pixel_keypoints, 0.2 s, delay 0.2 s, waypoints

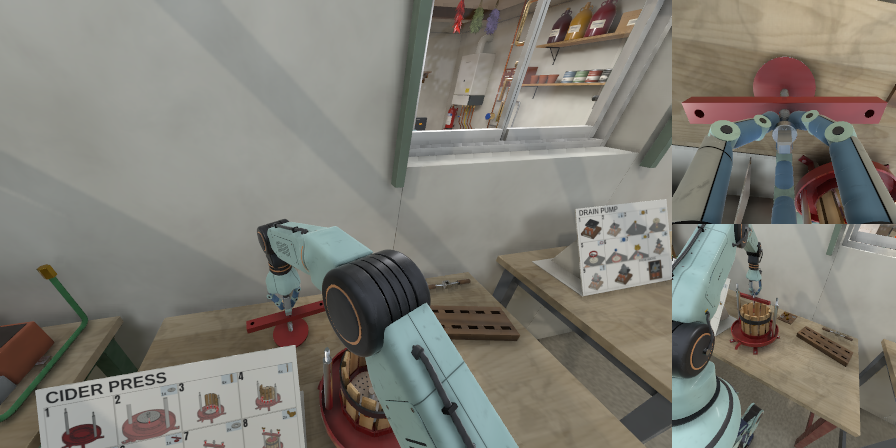R -147 246 700, 0 86 51, 98 9 -15, 12, tips 0 -14 147, 12 7 148, -12 7 147. Base. Camera 693, 0 -86 -50

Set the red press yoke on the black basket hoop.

R446577499447621498453622501t500508497i490494494m506496496 B500499500
